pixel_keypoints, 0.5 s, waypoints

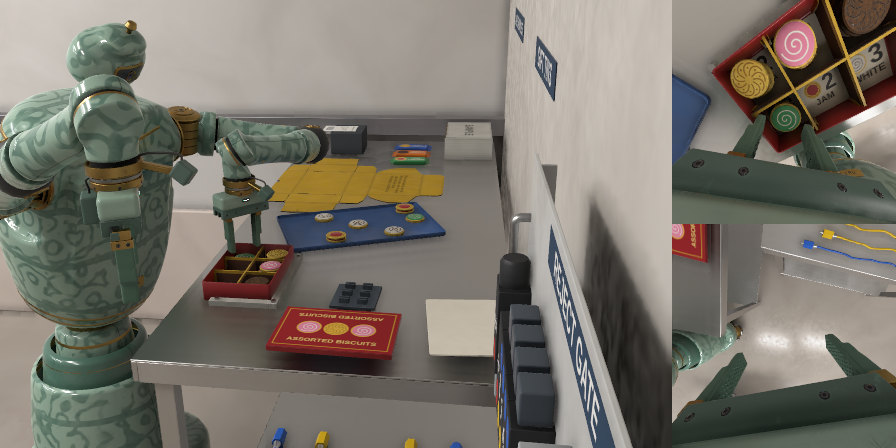R -266 64 944, 3 93 36, 26 34 -90, 110. L -202 43 1603, 3 94 35, -82 23 -53, 51. Base. Camera 651, -3 -94 -35

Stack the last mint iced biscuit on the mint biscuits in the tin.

R282440500 L447420528435502525463491529 B500500500
